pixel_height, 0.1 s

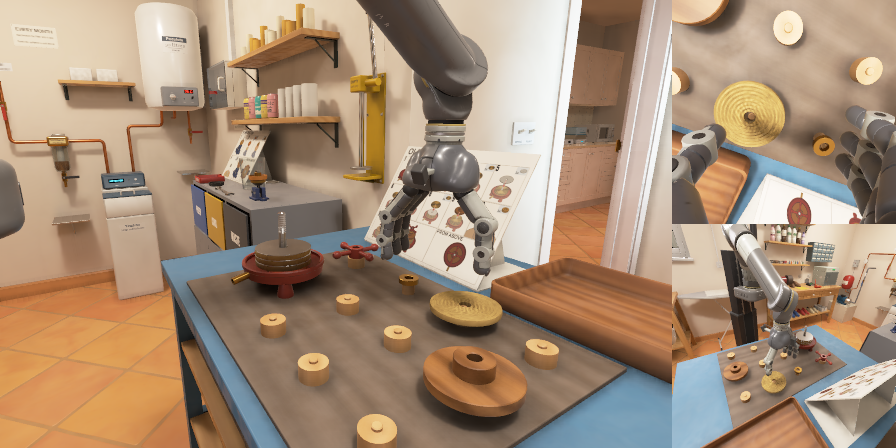R 162 202 615, -2 100 1, -80 -2 60, 125, tips 0 -76 176, 30 73 178, 0 73 178, -30 73 178. Base. Camera 324, 0 24 97, 100 1 0

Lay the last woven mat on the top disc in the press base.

R458268098500500499501t500500500i500501500m500500500 B500500500
